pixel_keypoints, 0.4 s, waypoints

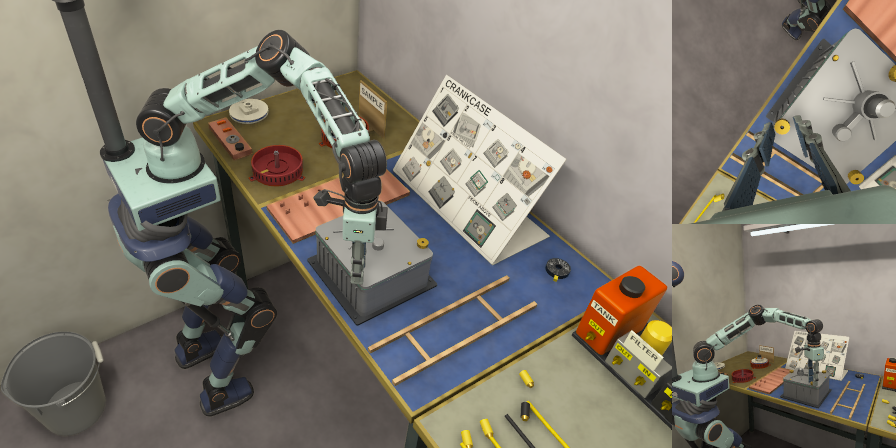R 47 91 1236, 0 72 69, 13 -69 72, 35. Base. Camera 1061, 0 -72 -70

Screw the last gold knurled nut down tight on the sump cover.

R523482478520561479523532480 B500500500
